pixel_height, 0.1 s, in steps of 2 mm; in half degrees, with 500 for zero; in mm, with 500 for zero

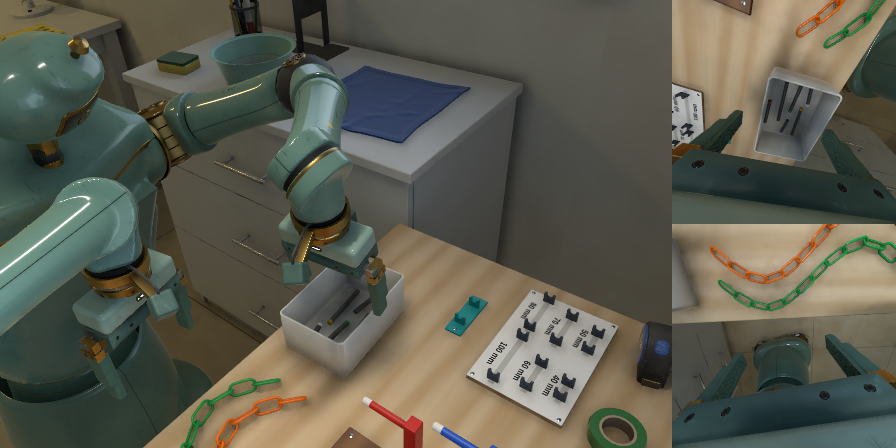R -265 538 472, 0 100 0, -49 0 -87, 110. L -32 530 560, 9 99 15, -83 -1 55, 110. Camera 1402, -4 60 80, 100 7 0

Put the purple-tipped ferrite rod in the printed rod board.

R152351432500500500500 L339290436500500500460
